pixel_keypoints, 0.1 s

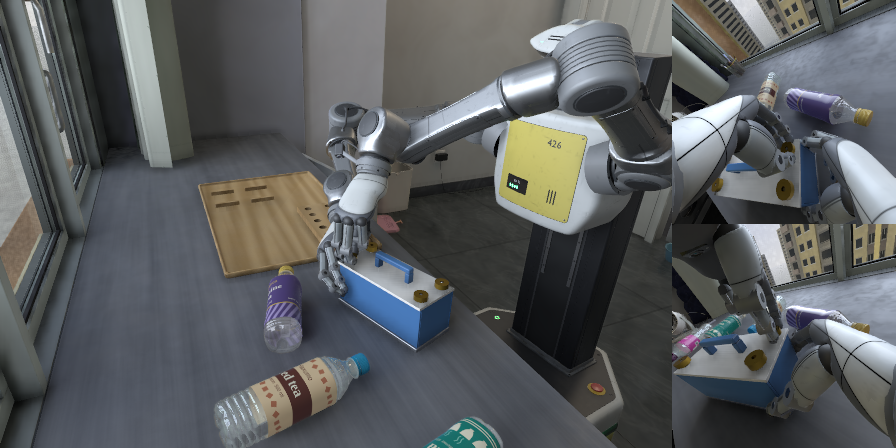R 48 106 890, 53 79 -32, -76 28 -58, 84, tips 10 1 134, 27 104 137, 8 99 136, -11 46 60. L 28 54 843, 1 90 43, 42 -40 81, 13, tips 16 -35 134, 26 -64 135, 6 -65 135, -11 -44 63. Base. Camera 521, 0 -90 -43

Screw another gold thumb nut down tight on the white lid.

R492506500539568495506590505t491531498i500495501m499478497r500500500 L515453498518540489510545508t503471488i497515494m500512495r500499498 B500500500
